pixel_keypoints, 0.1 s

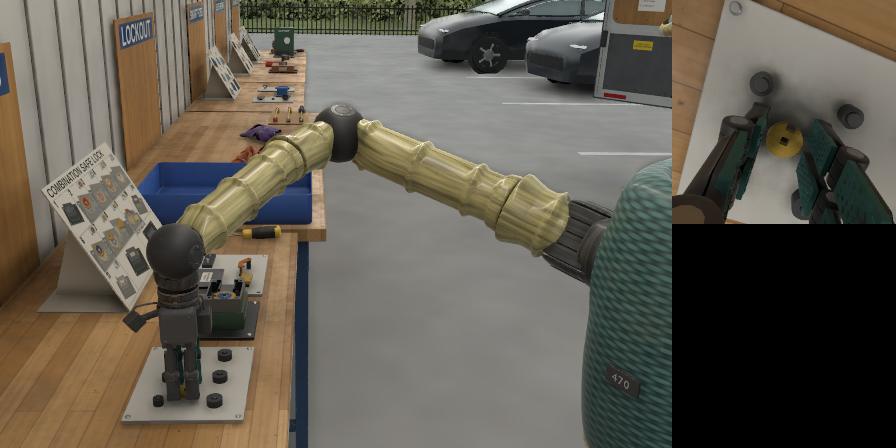R -249 259 1148, -1 94 34, -11 -34 94, 35. Base. Camera 660, 2 -94 -33

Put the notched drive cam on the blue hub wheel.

R344638501 B500500500
